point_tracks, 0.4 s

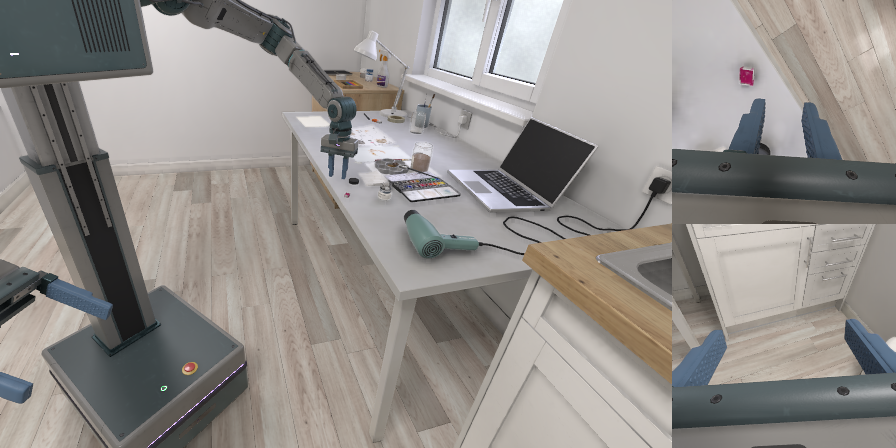R -297 130 382, 89 43 15, -4 40 -91, 110. L 5 -166 1162, -6 85 52, -94 -22 26, 34. Camera 528, 6 -85 -52
0: (-52.7, 298.6, 0.365)
1: (101.9, 305.5, 0.442)
2: (10.0, 392.7, 0.323)
10: (339.0, 137.5, 1.100)
11: (329.1, 171.4, 1.169)
12: (344.3, 174.4, 1.155)

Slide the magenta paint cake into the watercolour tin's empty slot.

0: (-52.1, 299.4, 0.366)
1: (102.1, 306.0, 0.443)
2: (10.6, 393.2, 0.324)
10: (338.9, 138.8, 1.102)
11: (329.1, 172.5, 1.172)
12: (344.2, 175.5, 1.158)
